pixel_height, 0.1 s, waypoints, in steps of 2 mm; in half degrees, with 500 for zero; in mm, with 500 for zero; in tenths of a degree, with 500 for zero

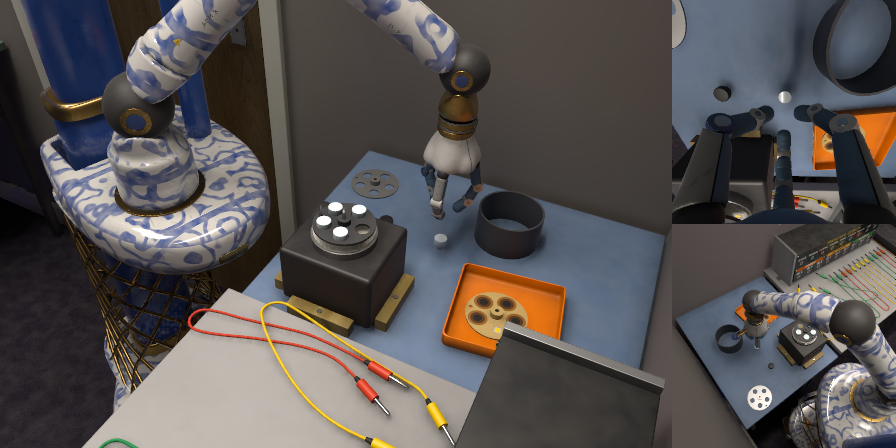R 180 657 808, -1 100 -1, 53 0 -85, 27, tips 0 -22 146, 19 11 147, -19 11 146. Base. Camera 1516, -1 65 76, 100 1 0

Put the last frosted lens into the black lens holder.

R442222409500508499499t500501500i500500500m500500500 B501501500
